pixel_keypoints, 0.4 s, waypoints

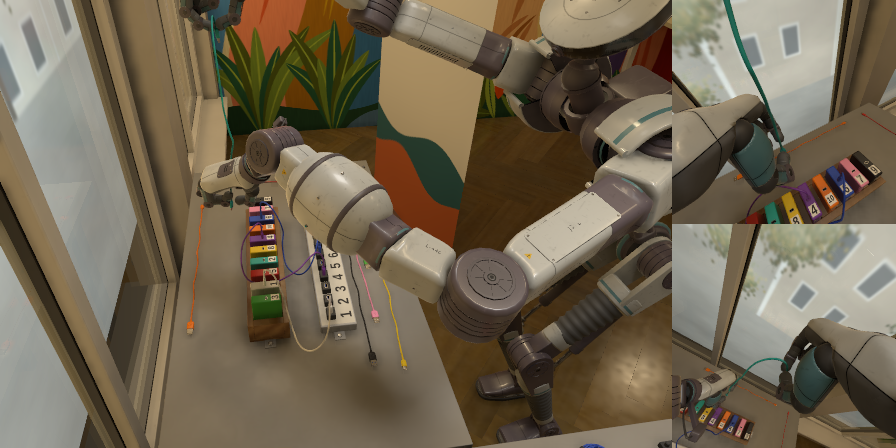R -229 -367 971, -1 79 62, -99 8 -12, 0, tips 24 45 134, 28 67 137, 9 55 79. L -234 -45 1143, -4 52 85, 100 4 2, 9, tips 24 -37 133, 26 -79 135, 8 -54 93. Base. Camera 880, 0 -79 -61

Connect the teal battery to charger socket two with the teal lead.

R370122500t504525484i505476482m500500500 L386421502399470502390469502t500494500i501506500m500500500 B500500500
